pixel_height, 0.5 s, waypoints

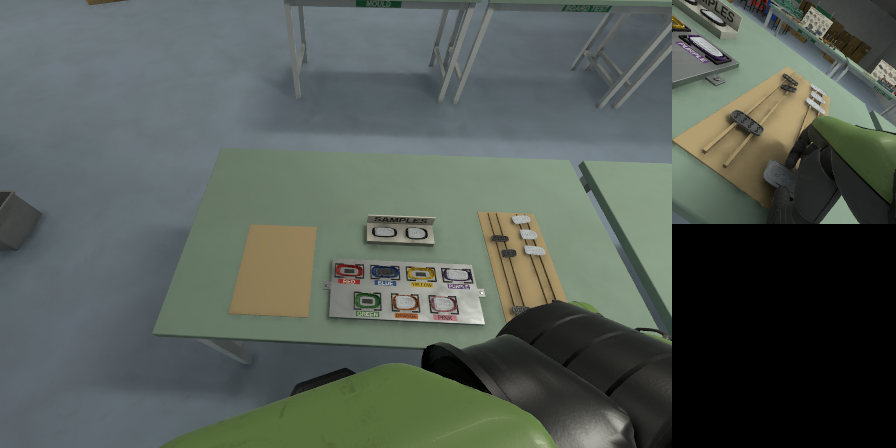R 565 773 184, -3 100 0, -1 0 100, 13, tips 17 27 106, 17 67 107, 7 43 74, -10 40 66. Base. Camera 774, 0 84 54, 100 0 0

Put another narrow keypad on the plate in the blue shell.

R555321017496497503497t500503499i500497499m500500495r500500495 B500500500
